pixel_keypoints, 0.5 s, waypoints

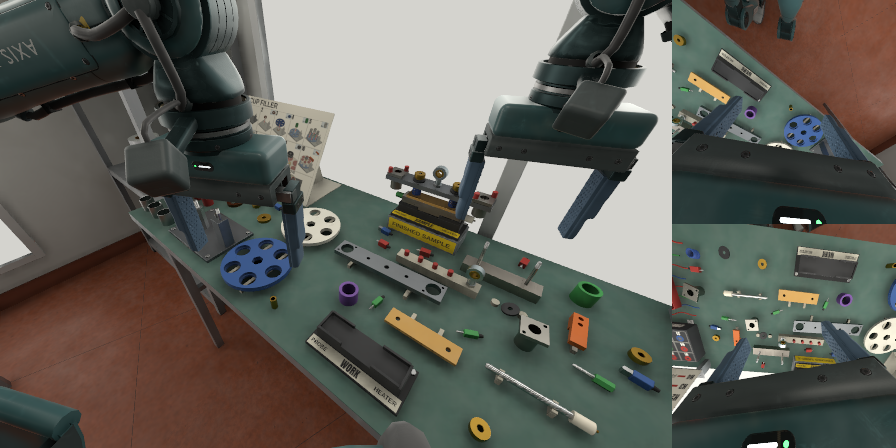R 205 -9 305, 0 80 60, -95 -20 26, 99. L -103 24 298, 0 80 60, -98 -13 17, 110. Base. Camera 482, 0 -80 -60

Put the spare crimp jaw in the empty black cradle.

R727353621710521571648478614 L379373498 B500500500
